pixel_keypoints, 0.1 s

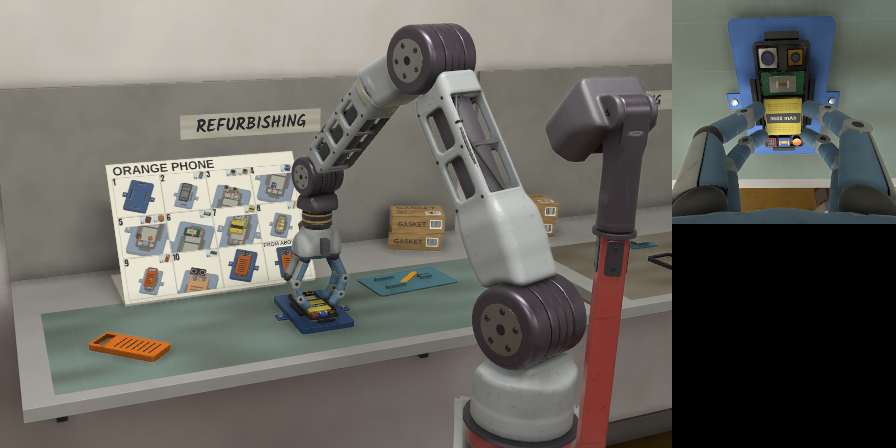R -39 146 1661, -2 96 29, 92 -10 37, 40, tips 18 -28 147, 18 28 147, -18 28 147, -18 -28 146. Base. Camera 661, 1 -96 -29

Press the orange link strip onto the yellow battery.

R480512498464601497494595498t500500500i500500500m500500500r500500500 B500500500
